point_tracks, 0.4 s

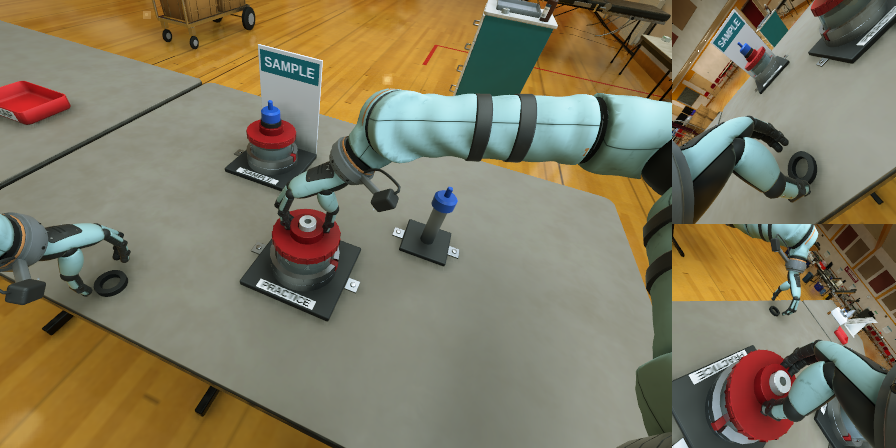R -43 1 489, -9 70 71, -99 -16 3, 43, tips 12 12 105, 18 68 105, 3 67 105. L -346 71 474, -11 70 71, -31 66 -69, 52, tips 13 -7 105, 18 -72 105, 4 -71 105. Base. Head -24 32. Camera 1260, 10 -70 -71
0: (309.5, 158.0, 0.403)
1: (326.9, 226.8, 0.488)
2: (286.7, 220.4, 0.490)
3: (0.012, 0.012, 0.105)
4: (0.018, 0.068, 0.105)
5: (0.003, 0.067, 0.105)
10: (62.6, 213.0, 0.389)
11: (82.3, 290.1, 0.449)
12: (121.6, 253.4, 0.499)
13: (0.013, -0.007, 0.105)
14: (0.018, -0.072, 0.105)
15: (0.004, -0.071, 0.105)
base: (0.000, 0.000, 0.000)
head: (-0.417, 0.559)

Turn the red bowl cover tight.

0: (309.5, 158.2, 0.403)
1: (315.1, 234.6, 0.475)
2: (297.9, 214.5, 0.501)
3: (0.014, 0.021, 0.104)
4: (0.018, 0.061, 0.105)
5: (0.003, 0.063, 0.105)
10: (62.4, 213.0, 0.389)
11: (82.2, 290.2, 0.449)
12: (121.6, 253.2, 0.499)
15: (0.004, -0.072, 0.105)
head: (-0.416, 0.558)
